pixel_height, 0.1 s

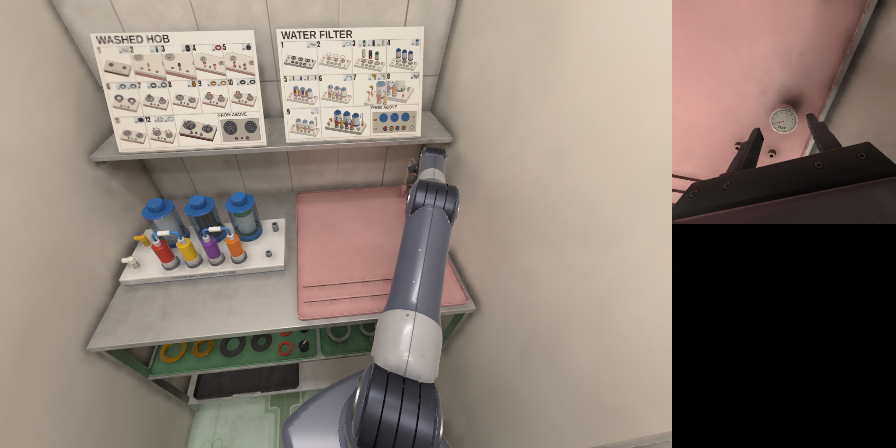R 297 666 733, 0 100 0, 78 0 62, 64. Base. Camera 738, 0 70 71, 100 0 0

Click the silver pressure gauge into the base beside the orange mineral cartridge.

R415216051 B500500500
